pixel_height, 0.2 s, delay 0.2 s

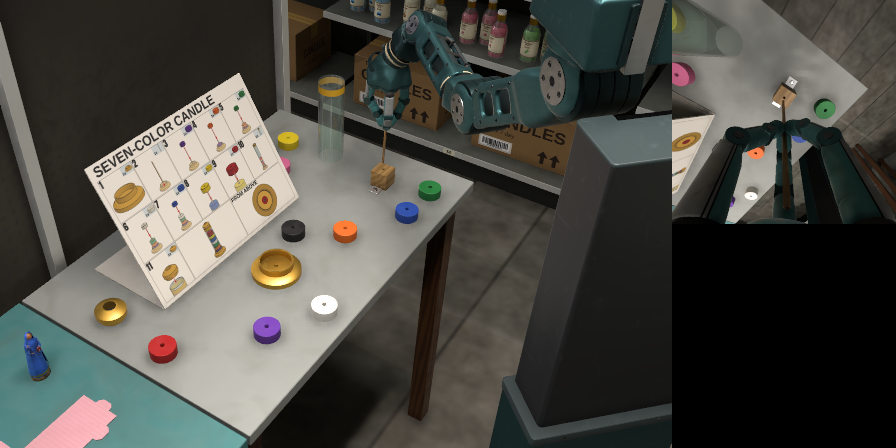R 120 945 1468, 0 100 1, 87 0 -50, 1, tips 0 -8 152, 8 4 152, -8 4 152. Base. Camera 1114, 1 64 77, 100 -1 0

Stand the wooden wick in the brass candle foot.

R366123192498481500499t500506497i493496496m507496496 B500500500
